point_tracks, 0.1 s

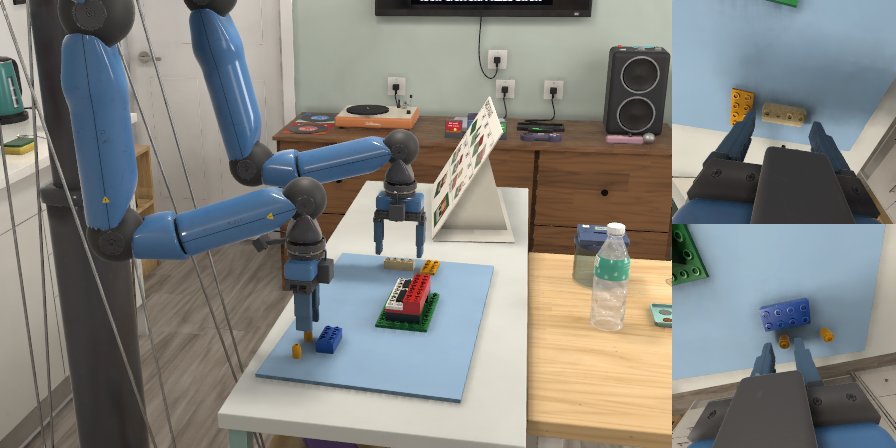R -50 168 1475, 1 94 33, -27 33 -91, 30. L 136 54 1787, 1 94 33, -97 -7 25, 77. Base. Camera 700, -2 -94 -33
0: (304.9, 255.1, 1.435)
1: (310.7, 312.2, 1.498)
2: (302.4, 324.3, 1.453)
10: (399.1, 194.7, 1.748)
11: (376.2, 246.4, 1.799)
12: (421.0, 250.0, 1.775)
base: (0.000, 0.000, 0.000)

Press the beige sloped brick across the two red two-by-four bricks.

0: (305.0, 255.2, 1.435)
1: (310.8, 312.3, 1.498)
2: (302.4, 324.4, 1.453)
10: (399.3, 194.7, 1.747)
11: (376.4, 246.4, 1.798)
12: (421.3, 250.0, 1.774)
